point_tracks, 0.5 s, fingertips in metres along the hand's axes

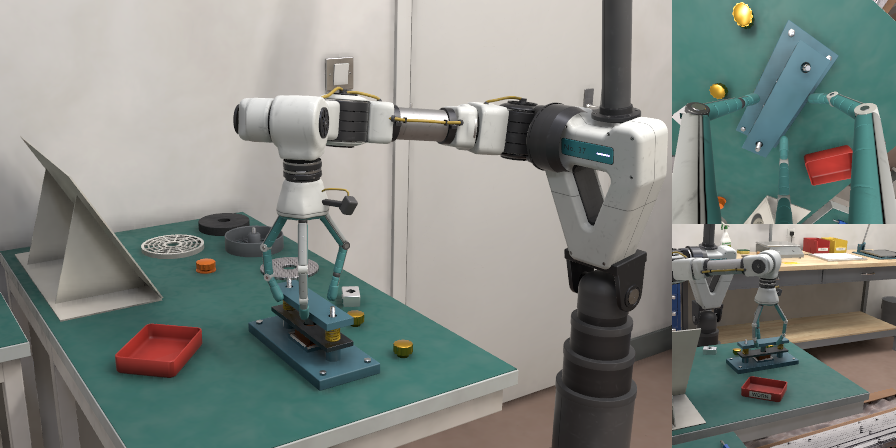R -50 123 1338, 1 96 30, -86 16 -49, 84, tips 0 -48 200, 41 24 199, -42 24 199. Camera 607, -1 -95 -30
0: (302.6, 228.3, 1.303)
1: (331.6, 292.8, 1.364)
2: (275.3, 305.8, 1.313)
3 thumb: (0.000, -0.048, 0.200)
4 index: (0.041, 0.024, 0.199)
5 middle: (-0.042, 0.024, 0.199)

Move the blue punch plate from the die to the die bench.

0: (302.8, 232.3, 1.304)
1: (330.7, 297.0, 1.364)
2: (276.7, 309.5, 1.315)
3 thumb: (0.000, -0.042, 0.200)
4 index: (0.036, 0.021, 0.199)
5 middle: (-0.037, 0.021, 0.199)
